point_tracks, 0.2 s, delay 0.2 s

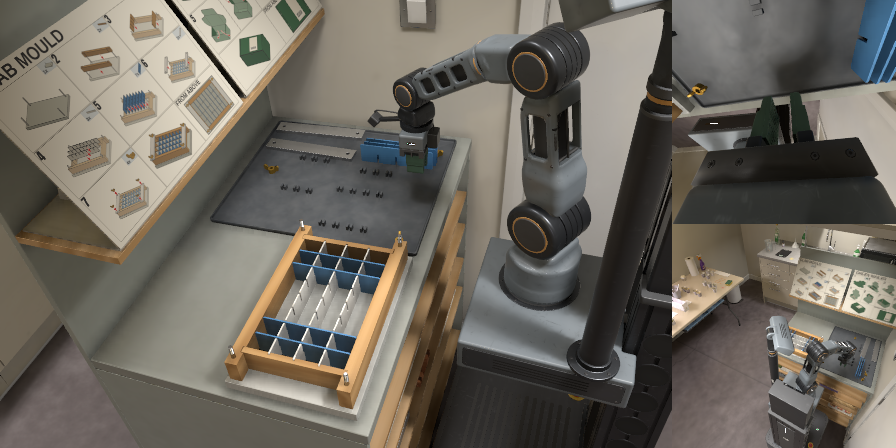R 181 -135 1418, 10 74 66, 33 -65 68, 18. Base. Camera 968, -10 -74 -67
0: (415.3, 116.8, 1.339)
1: (414.1, 167.7, 1.405)
2: (418.2, 157.7, 1.431)
base: (0.000, 0.000, 0.000)

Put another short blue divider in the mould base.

0: (438.8, 97.7, 1.397)
1: (436.8, 147.4, 1.464)
2: (440.4, 137.9, 1.490)
